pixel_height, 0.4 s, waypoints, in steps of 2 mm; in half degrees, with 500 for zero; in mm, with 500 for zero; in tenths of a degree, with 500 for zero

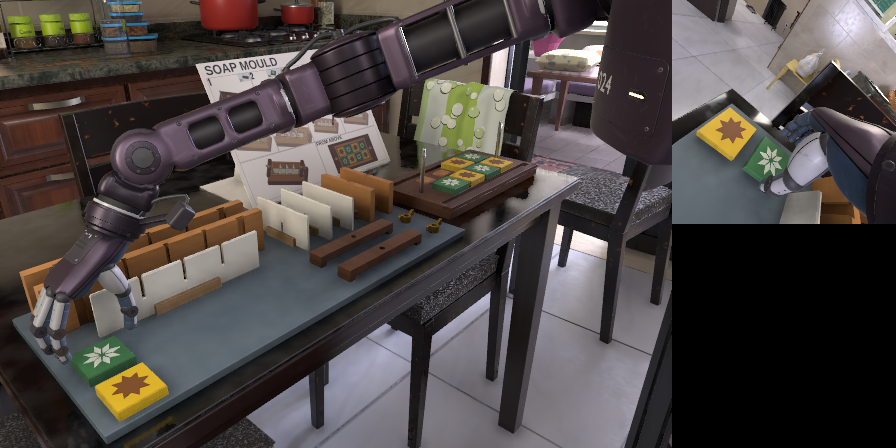R -267 352 474, 3 100 -3, -68 0 -73, 62, tips 13 2 104, 18 77 105, 3 77 105, -10 77 103, -23 77 91. Base. Camera 1166, 0 42 91, 100 1 0

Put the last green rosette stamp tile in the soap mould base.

R100350396500500500501t500500500i500500500m500500500r500500499l500501500 B500500500
